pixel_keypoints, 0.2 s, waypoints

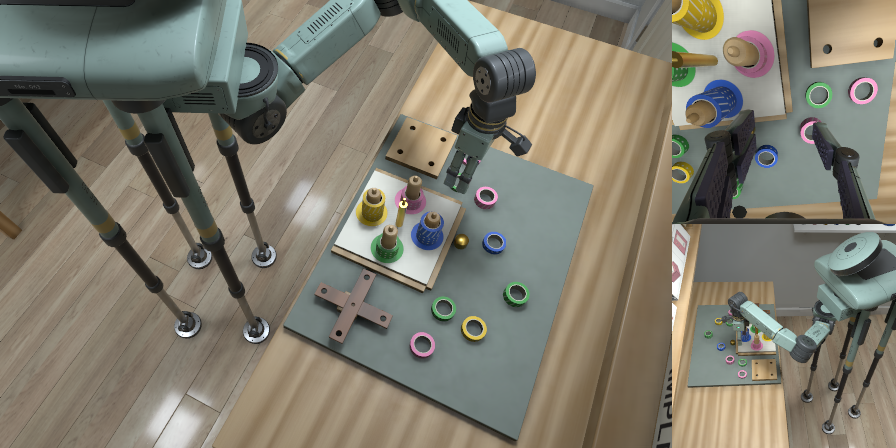R 248 -103 977, -1 48 88, 55 -73 41, 58. Base. Camera 1819, 0 -48 -88

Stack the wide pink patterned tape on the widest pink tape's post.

R670386570650462562656417564 B500500500
